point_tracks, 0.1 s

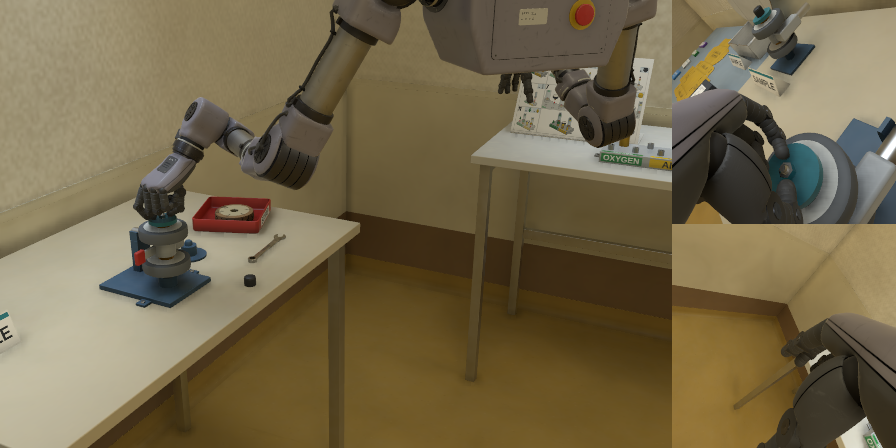R 451 -325 1925, 0 93 37, -33 -35 88, 96, tips 15 -12 123, 26 105 124, 5 106 125, -16 106 122, -40 102 103. L -354 -9 1581, 0 93 37, 76 -24 60, 9, tips 15 -29 108, 22 -64 110, 5 -43 74, -11 -40 66, -27 -38 59. Base. Camera 737, 0 -93 -37
0: (520.1, 43.8, 1.880)
1: (528.8, 97.4, 1.874)
2: (503.7, 88.1, 1.976)
3: (0.015, -0.012, 0.123)
4: (0.026, 0.105, 0.124)
5: (0.005, 0.106, 0.125)
6: (-0.016, 0.106, 0.122)
7: (-0.040, 0.102, 0.103)
10: (157.1, 162.4, 1.536)
11: (168.4, 216.8, 1.589)
12: (155.6, 220.2, 1.572)
13: (0.015, -0.029, 0.108)
14: (0.022, -0.064, 0.110)
15: (0.005, -0.043, 0.074)
16: (-0.011, -0.040, 0.066)
17: (-0.027, -0.038, 0.059)
base: (0.000, 0.000, 0.000)

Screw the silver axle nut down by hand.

10: (156.8, 162.4, 1.537)
11: (168.4, 217.1, 1.588)
12: (155.3, 220.1, 1.573)
13: (0.015, -0.031, 0.108)
14: (0.022, -0.062, 0.110)
